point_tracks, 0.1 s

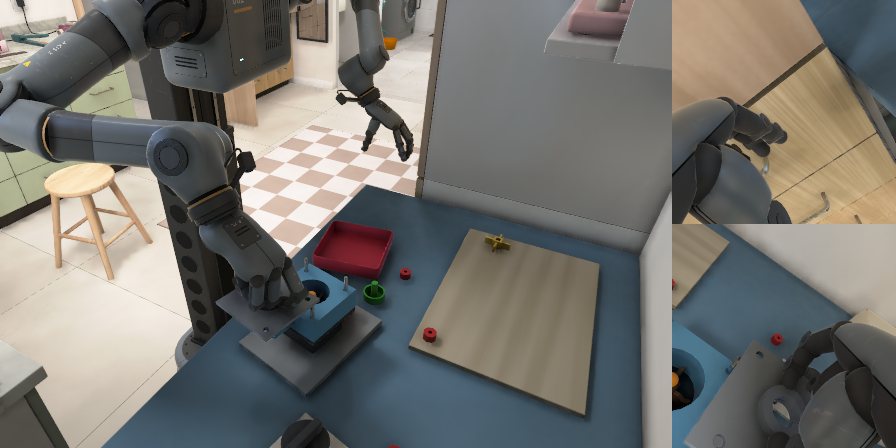R -94 106 623, -1 83 56, 77 37 -53, 20, tips 17 21 108, 26 71 109, 6 45 63, -13 42 57. L 134 -200 1255, 0 83 55, -90 -25 36, 96, tips 17 13 122, 29 -106 123, 6 -107 125, -18 -107 121. Camera 580, 1 -83 -56
0: (258.4, 228.7, 0.556)
1: (255.9, 294.2, 0.634)
2: (276.3, 307.8, 0.613)
3: (0.017, 0.021, 0.108)
4: (0.026, 0.071, 0.109)
5: (0.006, 0.045, 0.063)
6: (-0.013, 0.042, 0.057)
10: (386.8, 107.6, 1.188)
11: (364.4, 146.2, 1.276)
12: (404.1, 154.2, 1.234)
13: (0.017, 0.013, 0.122)
14: (0.029, -0.106, 0.123)
15: (0.006, -0.107, 0.125)
16: (-0.018, -0.107, 0.121)

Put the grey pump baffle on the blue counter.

0: (232.4, 262.2, 0.540)
1: (237.5, 328.4, 0.614)
2: (250.0, 337.7, 0.600)
3: (0.018, 0.030, 0.105)
4: (0.025, 0.060, 0.105)
10: (386.9, 107.6, 1.188)
11: (364.5, 146.3, 1.276)
12: (404.2, 154.2, 1.234)
